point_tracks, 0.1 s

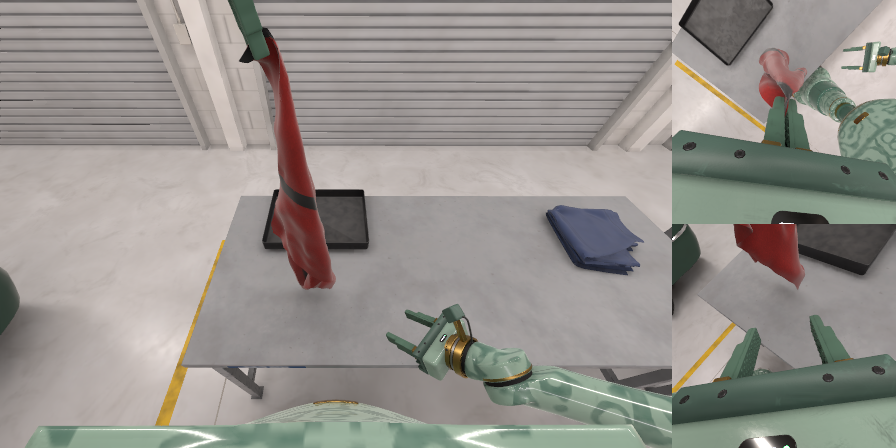R 146 226 580, -59 -5 81, 70 -54 47, 60. L -100 -226 333, 17 57 80, 50 65 -57, 2. Base. Head 0 49. Camera 1683, 0 -66 -75
0: (452.5, 349.2, 0.483)
1: (390.1, 338.9, 0.561)
2: (411.1, 312.8, 0.599)
10: (200.6, -104.2, 0.236)
11: (258.8, 46.9, 0.326)
12: (253.1, 42.4, 0.339)
base: (0.000, 0.000, 0.000)
head: (-0.002, 0.850)

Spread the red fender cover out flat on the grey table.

0: (452.6, 349.3, 0.483)
1: (390.2, 338.9, 0.561)
2: (411.1, 312.9, 0.599)
10: (200.3, -105.1, 0.236)
11: (258.4, 46.3, 0.326)
12: (253.3, 42.2, 0.338)
head: (-0.005, 0.850)
